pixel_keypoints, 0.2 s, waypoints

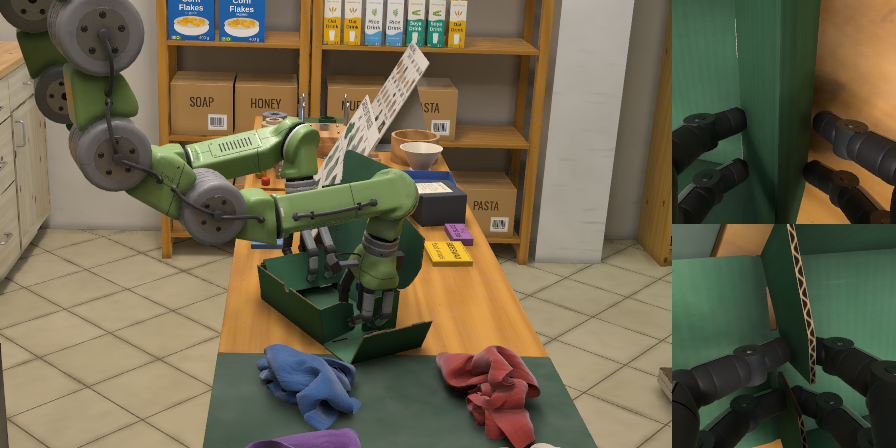R 40 167 1729, -20 85 49, -45 -52 73, 0, tips 18 -2 141, 18 12 144, -18 8 144, -18 -5 142. L -49 93 1915, 11 99 10, -51 -3 86, 39, tips 18 25 146, 18 -30 147, -18 -30 146, -18 21 146. Base. Camera 1592, 3 -94 -33

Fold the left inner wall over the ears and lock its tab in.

R537561501525652501520642501t500503499i500488495m500485493r500512495 L466482503465572502479576504t500500500i500501500m500501501r500496500 B500500500
